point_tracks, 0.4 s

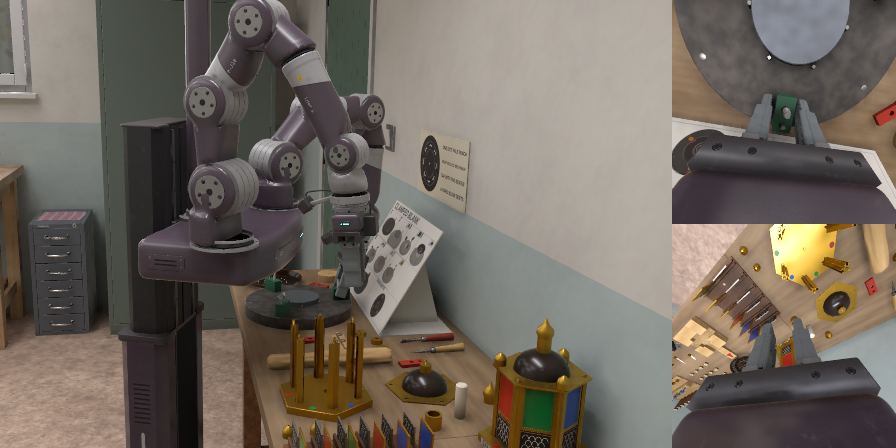R 35 95 1274, 7 98 20, 24 -21 95, 27. L 9 181 1940, -32 94 15, -22 -22 95, 34. Base. Camera 1470, 3 -98 -22
0: (349.8, 210.4, 1.250)
1: (351.5, 279.8, 1.251)
2: (357.0, 272.4, 1.296)
10: (352.7, 248.5, 1.922)
11: (336.2, 286.4, 1.965)
12: (340.6, 292.5, 1.914)
base: (0.000, 0.000, 0.000)

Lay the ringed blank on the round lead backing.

0: (370.2, 220.2, 1.340)
1: (376.4, 284.3, 1.347)
2: (373.4, 276.4, 1.392)
10: (354.7, 227.9, 1.907)
11: (339.5, 267.2, 1.948)
12: (342.3, 271.9, 1.901)
